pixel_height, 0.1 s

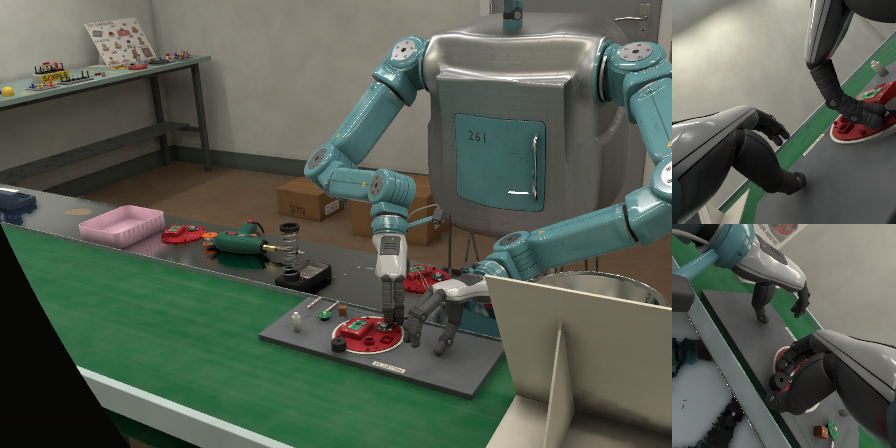R 72 591 1086, 0 100 -4, -20 -4 -98, 36, tips 14 20 124, 24 71 125, 6 70 124. L 111 578 955, -48 79 -38, 62 61 49, 56, tips 15 -13 124, 24 -84 125, 7 -84 126. Base. Camera 624, -2 36 93, 100 6 0

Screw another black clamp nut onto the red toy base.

R395312032500500500505t501501500i500502500m500510501 L426347037500500500511t502512501i500499500 B500500500
